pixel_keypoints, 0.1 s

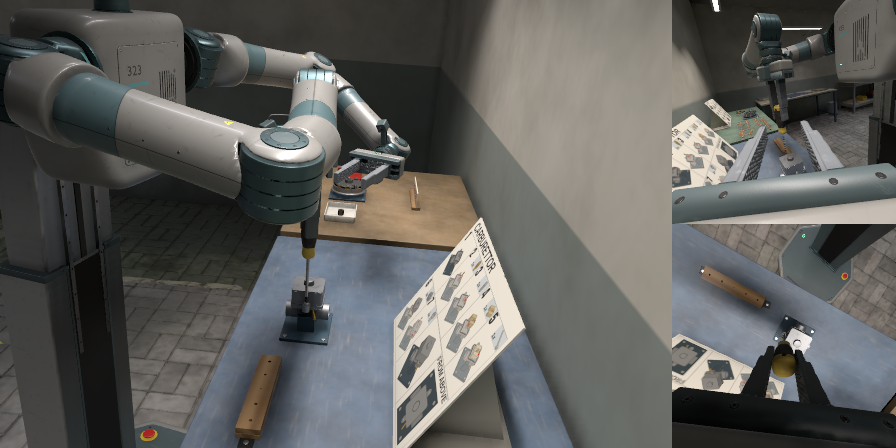R -51 6 1082, -6 93 37, -24 -38 89, 33. L 35 -99 1261, -45 34 -83, -89 -22 39, 56. Base. Camera 660, 6 -93 -37

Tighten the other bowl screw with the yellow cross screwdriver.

R475414501470507514474502487 L535412500 B500500500
